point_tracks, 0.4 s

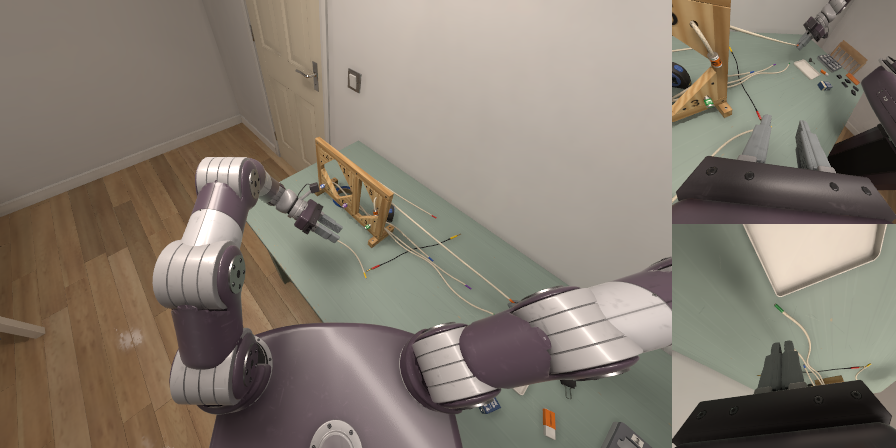R 527 243 709, -22 21 95, -86 41 -29, 5. L -1 28 742, 82 53 20, -21 61 -76, 36. Base. Head 0 54. Camera 825, 0 -59 -81
0: (560.0, 311.3, 0.595)
1: (517.6, 303.6, 0.713)
2: (512.1, 308.0, 0.705)
10: (301.6, 210.9, 0.717)
11: (332.9, 238.2, 0.721)
12: (336.7, 226.5, 0.763)
base: (0.000, 0.000, 0.000)
head: (-0.001, 0.943)

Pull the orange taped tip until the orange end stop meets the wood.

0: (570.8, 320.9, 0.587)
1: (526.4, 313.0, 0.704)
2: (521.9, 316.4, 0.699)
10: (301.8, 210.9, 0.717)
11: (333.0, 238.1, 0.721)
12: (336.8, 226.4, 0.763)
